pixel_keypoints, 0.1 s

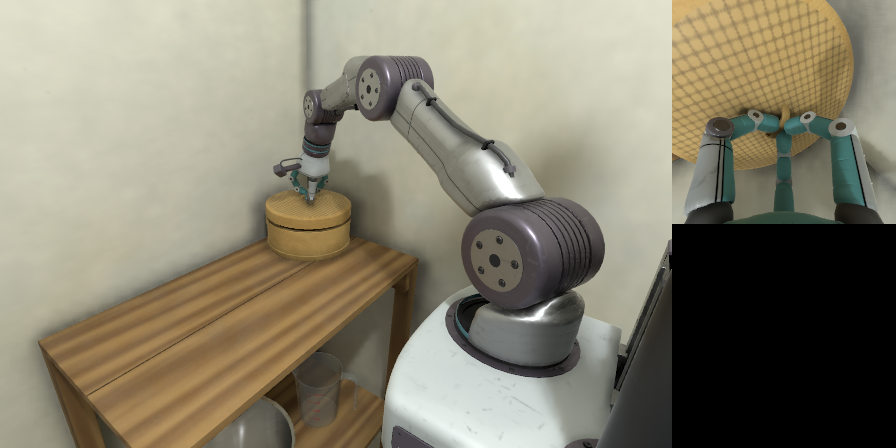R -67 -65 917, -19 72 67, -12 -69 71, 6, tips 0 -12 111, 7 4 110, -7 4 109. Camera 429, 2 -91 -41

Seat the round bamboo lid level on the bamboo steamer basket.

R478397503471464506470456500t500507496i494496495m504498497
